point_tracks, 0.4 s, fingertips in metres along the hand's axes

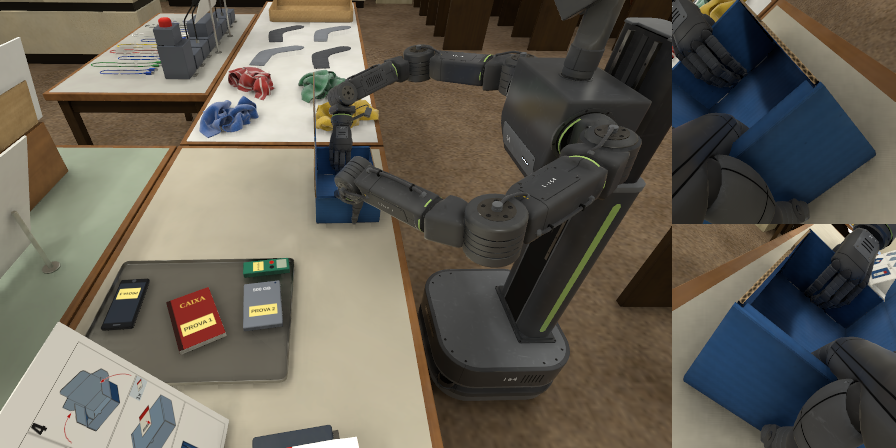R 29 -174 1164, 2 78 63, -5 63 -78, 24, tips 13 30 104, 17 66 105, 3 68 105, -11 69 102, -23 67 92. L 44 -17 988, 0 79 62, 10 61 -78, 5, tips 14 -29 104, 18 -45 103, 4 -47 104, -10 -48 102, -24 -49 91. Base. Camera 642, 1 -76 -65
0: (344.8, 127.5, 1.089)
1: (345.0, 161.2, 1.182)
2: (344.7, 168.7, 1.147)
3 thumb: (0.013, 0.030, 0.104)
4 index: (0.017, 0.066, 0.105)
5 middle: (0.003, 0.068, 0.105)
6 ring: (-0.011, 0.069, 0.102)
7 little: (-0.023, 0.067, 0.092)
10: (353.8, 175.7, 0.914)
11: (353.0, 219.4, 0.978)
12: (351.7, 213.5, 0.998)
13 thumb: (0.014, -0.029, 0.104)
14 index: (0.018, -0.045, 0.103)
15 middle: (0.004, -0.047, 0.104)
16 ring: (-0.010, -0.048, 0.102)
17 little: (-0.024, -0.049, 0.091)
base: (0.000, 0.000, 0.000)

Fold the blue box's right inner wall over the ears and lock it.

0: (343.5, 126.5, 1.072)
1: (344.3, 159.3, 1.167)
2: (344.0, 164.9, 1.148)
3 thumb: (0.017, 0.057, 0.089)
4 index: (0.017, 0.052, 0.103)
5 middle: (0.003, 0.061, 0.103)
6 ring: (-0.011, 0.064, 0.101)
7 little: (-0.023, 0.064, 0.092)
10: (352.3, 182.0, 0.925)
11: (353.2, 224.4, 0.990)
12: (352.1, 219.7, 1.006)
13 thumb: (0.015, -0.047, 0.097)
14 index: (0.017, -0.040, 0.101)
15 middle: (0.004, -0.046, 0.103)
16 ring: (-0.011, -0.046, 0.101)
17 little: (-0.022, -0.048, 0.092)
